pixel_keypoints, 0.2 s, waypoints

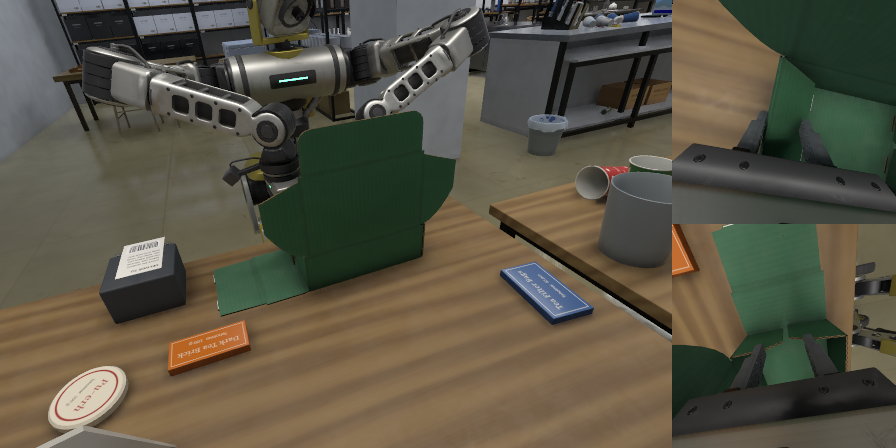R -84 19 689, 8 86 51, -37 -45 81, 54. L 124 -19 762, 24 97 11, -93 26 -26, 45. Base. Camera 448, -8 -86 -51

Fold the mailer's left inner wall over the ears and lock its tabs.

R446433505461534503451503509 L545411509545498510569488508 B500500500
